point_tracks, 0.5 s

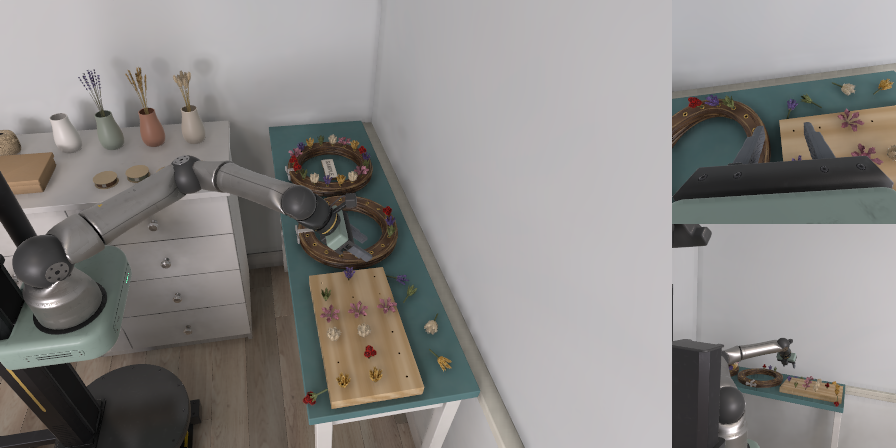R 70 58 1140, 69 47 55, 13 67 -73, 56. Base. Camera 928, 2 -74 -67
0: (329.9, 223.6, 1.073)
1: (360.4, 235.9, 1.167)
2: (365.7, 257.0, 1.112)
base: (0.000, 0.000, 0.000)

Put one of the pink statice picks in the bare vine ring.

0: (302.4, 251.8, 1.005)
1: (339.3, 265.9, 1.092)
2: (339.6, 290.4, 1.035)
